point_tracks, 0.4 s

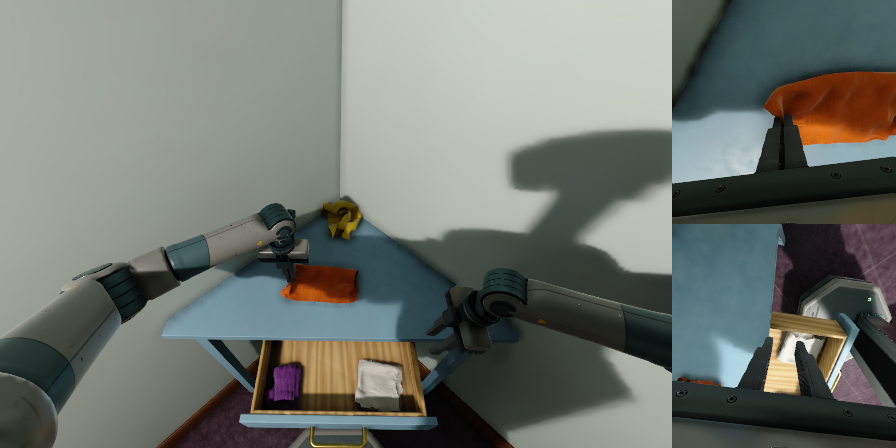R 242 289 709, -24 64 73, -2 75 -66, 34. L -134 161 868, 1 64 77, 100 1 -2, 3. Base. Head 0 49. Camera 1597, 0 -66 -75
0: (460.2, 321.5, 0.621)
1: (430.7, 329.4, 0.727)
2: (435.3, 351.8, 0.691)
10: (284.6, 254.3, 0.776)
11: (294.3, 276.4, 0.868)
12: (286.8, 276.4, 0.868)
base: (0.000, 0.000, 0.000)
head: (0.000, 0.848)

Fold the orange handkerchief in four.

0: (460.0, 321.4, 0.621)
1: (430.6, 329.4, 0.727)
2: (435.2, 351.8, 0.691)
10: (285.6, 252.7, 0.768)
11: (294.9, 275.0, 0.861)
12: (286.6, 274.9, 0.861)
